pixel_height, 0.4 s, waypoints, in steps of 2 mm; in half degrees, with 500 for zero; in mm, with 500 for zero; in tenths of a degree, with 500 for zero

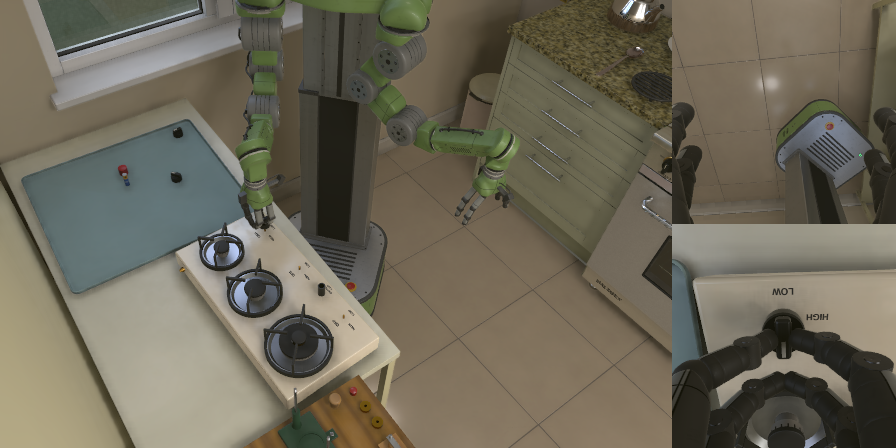R -181 1308 1155, -1 100 0, 61 1 -79, 6, tips 18 -11 146, 18 11 146, -18 5 145, -18 -5 145. L 478 1325 1236, 0 100 0, -88 0 -47, 126, tips 18 74 147, 18 -74 147, -18 -74 147, -18 74 147. Base. Camera 2235, 2 75 66, 100 -3 0

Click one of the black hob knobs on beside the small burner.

R258220462500500500494t500513494i500481491m500483492r500517492 L481208455499501500500 B500500500
